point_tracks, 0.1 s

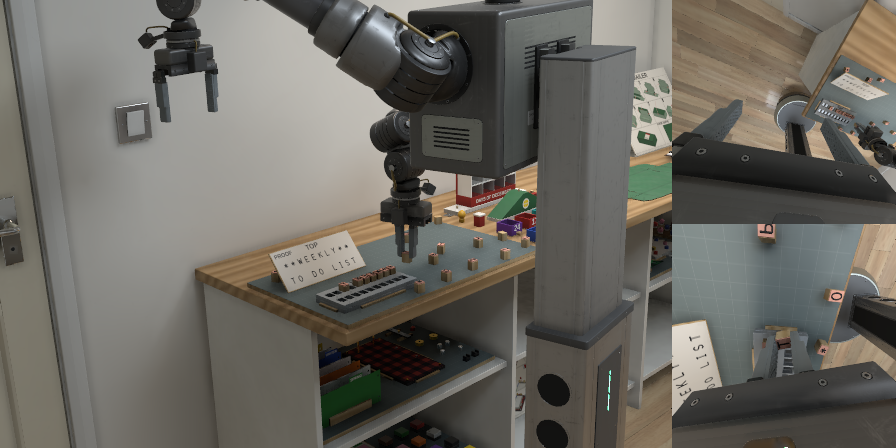R 164 64 2030, 4 95 30, 86 12 -50, 19. L -282 -218 1685, 4 95 30, 63 -26 74, 110. Base. Camera 750, -4 -95 -30
0: (404.9, 200.8, 1.995)
1: (398.4, 249.5, 2.040)
2: (413.4, 251.7, 2.021)
10: (182.6, 46.4, 1.649)
11: (213.2, 104.4, 1.733)
12: (162.5, 115.2, 1.637)
base: (0.000, 0.000, 0.000)

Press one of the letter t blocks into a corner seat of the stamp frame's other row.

0: (400.9, 205.9, 1.970)
1: (397.3, 254.9, 2.016)
2: (407.0, 257.7, 1.995)
10: (182.5, 46.6, 1.649)
11: (213.1, 104.6, 1.733)
12: (162.4, 115.5, 1.637)
